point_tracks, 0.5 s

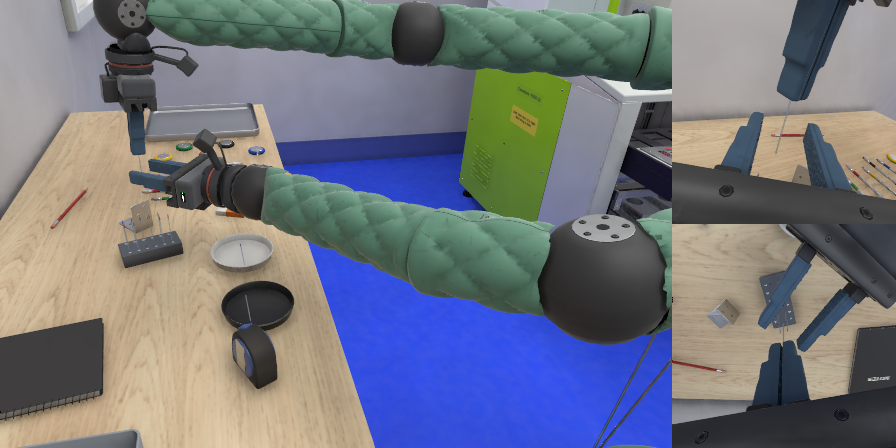R -323 -127 849, -10 88 47, 49 45 -75, 0. L -315 -87 868, -94 -18 27, 33 -47 82, 40. Camera 541, 2 -86 -51
0: (130.6, 70.4, 0.793)
1: (135.4, 143.1, 0.856)
2: (138.0, 147.4, 0.841)
10: (209.3, 182.3, 0.835)
11: (157.0, 163.9, 0.893)
12: (134.4, 178.1, 0.844)

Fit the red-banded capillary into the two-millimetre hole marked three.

0: (130.4, 70.5, 0.793)
1: (135.1, 142.9, 0.857)
2: (138.0, 147.7, 0.840)
10: (218.5, 184.6, 0.831)
11: (165.6, 165.8, 0.889)
12: (142.7, 180.6, 0.838)
